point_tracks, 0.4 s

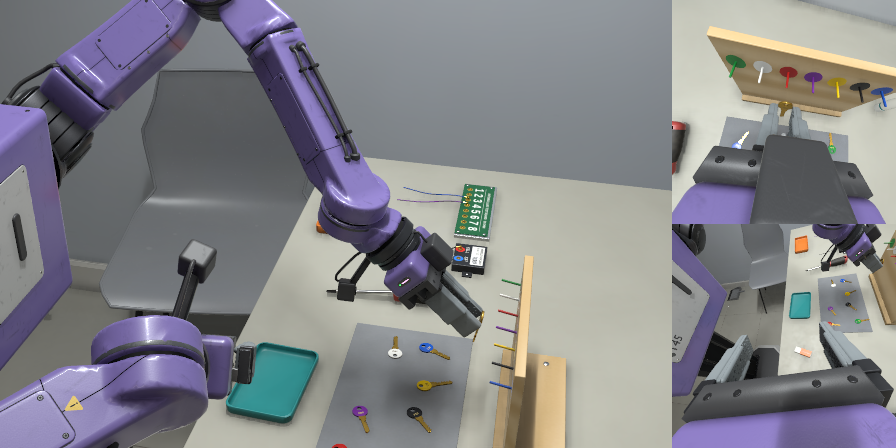R -135 121 870, -1 6 100, 100 8 1, 94. L 167 119 1179, 70 68 23, -21 50 -84, 19. Camera 827, 1 -86 -51
0: (168.7, 364.0, 0.750)
1: (129.0, 347.3, 0.870)
2: (250.9, 357.3, 0.871)
10: (402.1, 252.9, 1.152)
11: (465.3, 325.8, 1.163)
12: (468.1, 307.9, 1.196)

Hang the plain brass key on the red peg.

0: (168.6, 363.8, 0.750)
1: (128.8, 347.2, 0.870)
2: (250.7, 357.2, 0.871)
10: (407.4, 246.9, 1.149)
11: (471.4, 315.6, 1.168)
12: (472.7, 306.4, 1.185)
